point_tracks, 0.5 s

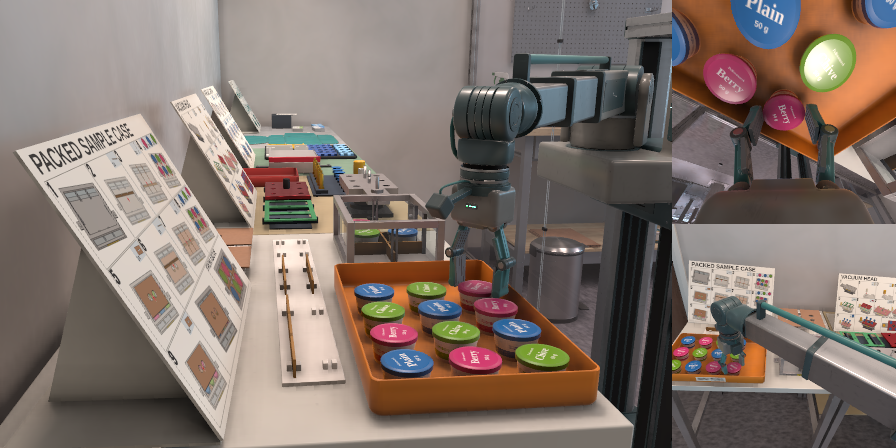R 195 79 866, 0 97 24, -70 -17 69, 55. Camera 328, 0 -97 -24
0: (482.0, 194.8, 0.838)
1: (501.3, 287.4, 0.840)
2: (454.1, 274.5, 0.892)

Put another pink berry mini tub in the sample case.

0: (480.5, 179.9, 0.838)
1: (498.5, 271.9, 0.842)
2: (455.0, 261.5, 0.889)
